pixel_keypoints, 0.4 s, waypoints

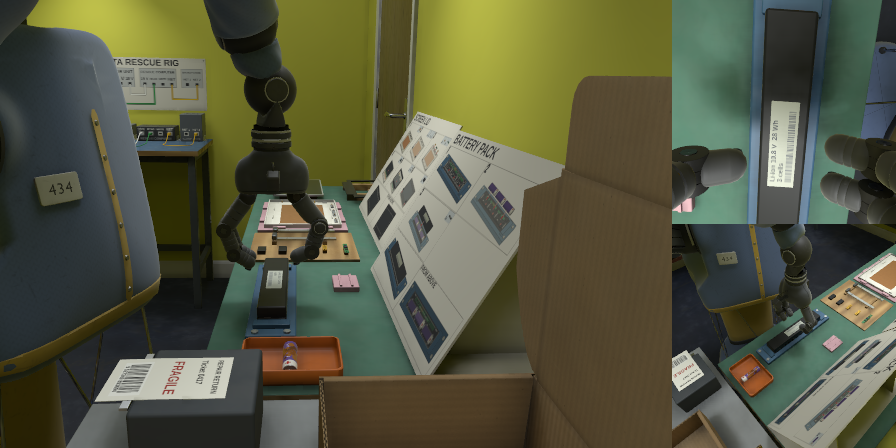R -99 57 905, -1 97 26, -100 1 -7, 53, tips 0 -38 162, 15 38 166, -15 38 167. Camera 359, 2 -97 -25

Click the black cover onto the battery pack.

R427365476457482477398482476t500488514i500508511m500508510
